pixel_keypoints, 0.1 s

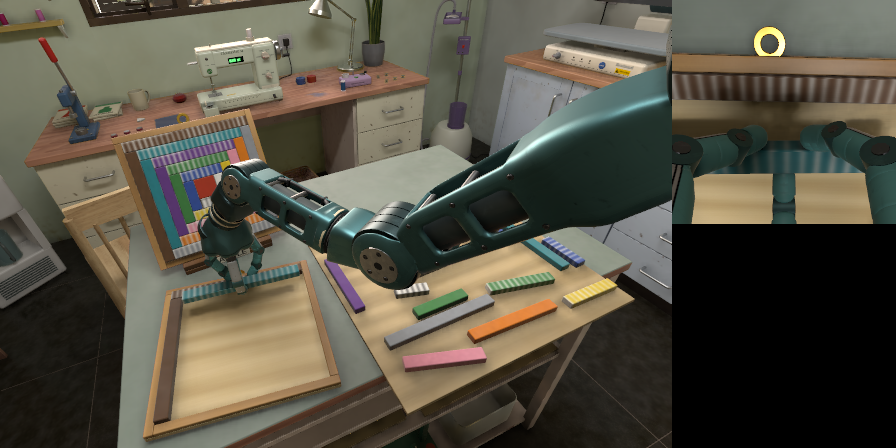R -192 111 735, 8 80 60, 97 9 -24, 31, tips 0 -23 151, 20 12 151, -21 12 152. Base. Camera 583, -7 -80 -60

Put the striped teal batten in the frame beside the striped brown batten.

R384512499391580497407583502t500502499i496498498m505497497 B500500500
